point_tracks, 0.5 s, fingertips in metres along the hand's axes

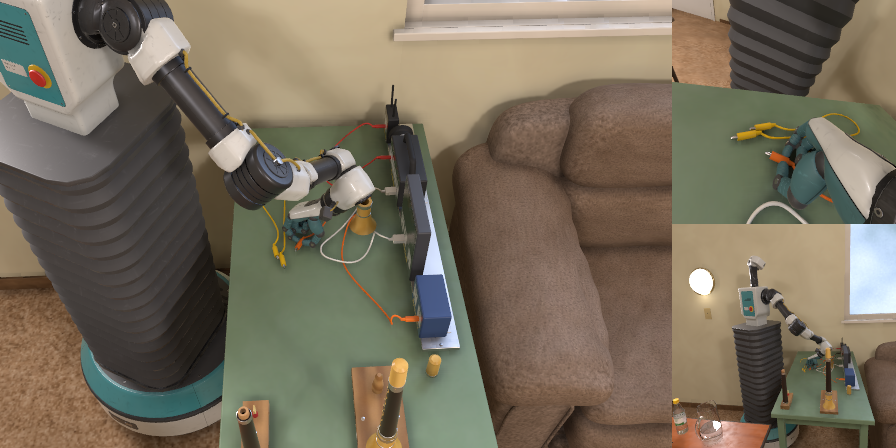R -86 49 1489, -14 82 55, -89 -35 28, 0, tips 18 35 106, 19 56 107, 6 44 63, -10 41 57, -22 41 51. Base. Camera 1922, 1 -65 -76
0: (305.2, 201.6, 1.423)
1: (303.1, 244.9, 1.486)
2: (295.7, 241.9, 1.492)
3 thumb: (0.018, 0.035, 0.106)
4 index: (0.019, 0.056, 0.107)
5 middle: (0.006, 0.044, 0.063)
6 ring: (-0.010, 0.041, 0.057)
7 little: (-0.022, 0.041, 0.051)
base: (0.000, 0.000, 0.000)

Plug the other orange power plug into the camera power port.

0: (300.7, 197.5, 1.401)
1: (298.8, 244.0, 1.454)
2: (291.5, 241.2, 1.461)
3 thumb: (0.018, 0.038, 0.104)
4 index: (0.019, 0.052, 0.106)
5 middle: (0.006, 0.045, 0.063)
6 ring: (-0.010, 0.044, 0.056)
7 little: (-0.021, 0.041, 0.051)
